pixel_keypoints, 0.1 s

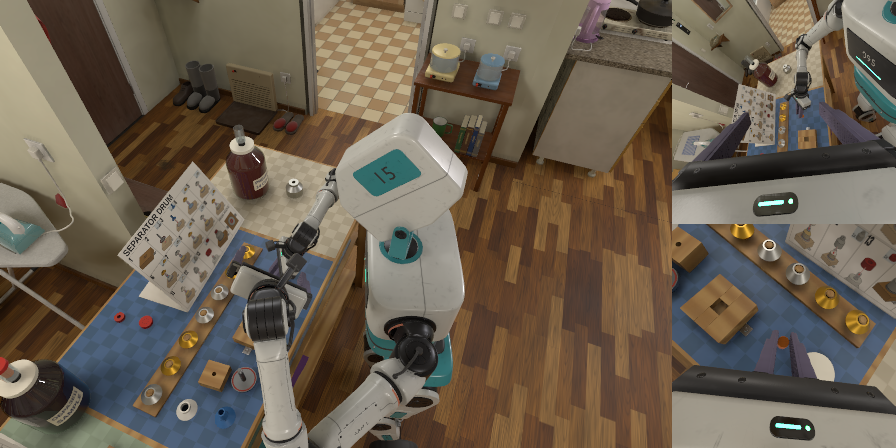R -223 191 1399, -51 62 60, -19 -76 62, 21. L -136 89 899, -12 -22 97, 88 42 20, 128. Camera 1269, 0 -63 -77

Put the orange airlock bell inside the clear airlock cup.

R446537481430573486430562481 L434591500
